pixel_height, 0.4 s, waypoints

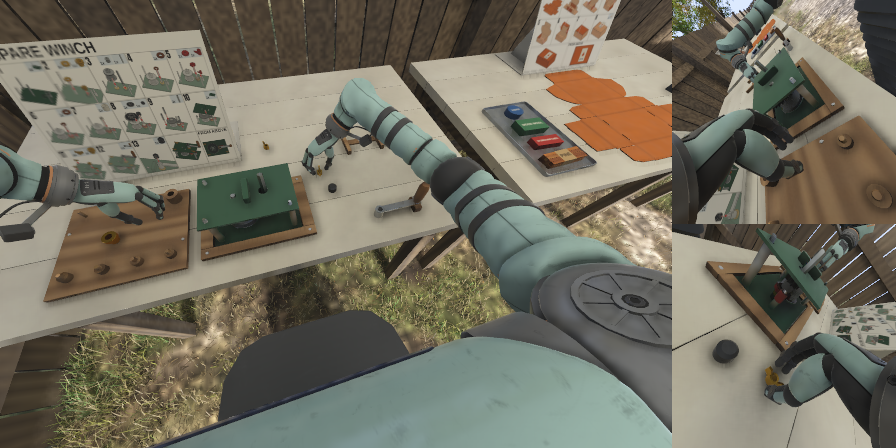R -29 478 458, 0 100 0, -94 0 -33, 27, tips 13 19 104, 20 59 105, 5 59 105. L -380 414 247, 0 100 0, -85 0 -52, 26, tips 13 -20 105, 20 -59 106, 5 -59 106. Base. Camera 500, 3 87 50, 100 -4 0

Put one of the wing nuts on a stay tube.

R319169014500500500499t500500500i500500500m500500500 L146216086t500501500i500500500m500500500 B500500500
